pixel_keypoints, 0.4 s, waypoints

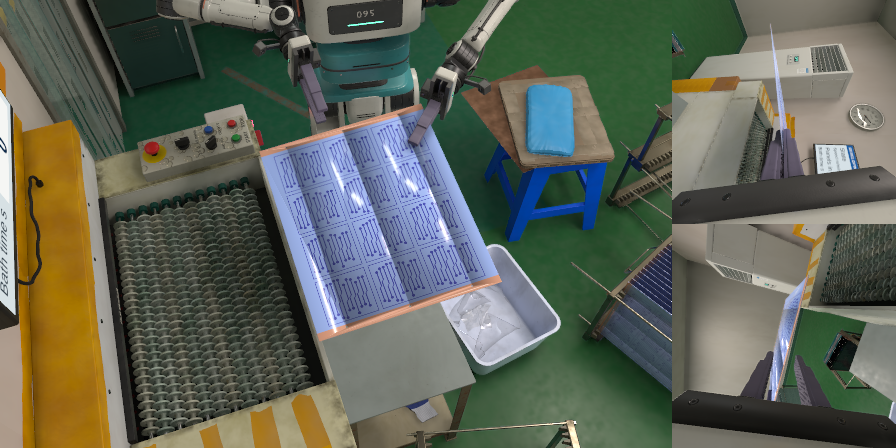R -35 -253 1461, 34 89 -31, -8 35 93, 39. L 175 -185 1435, -47 81 -34, -4 -40 -91, 1. Camera 2361, -6 -56 -83

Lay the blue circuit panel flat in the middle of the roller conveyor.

R470273503485325498485346498 L586324497562380495562385491
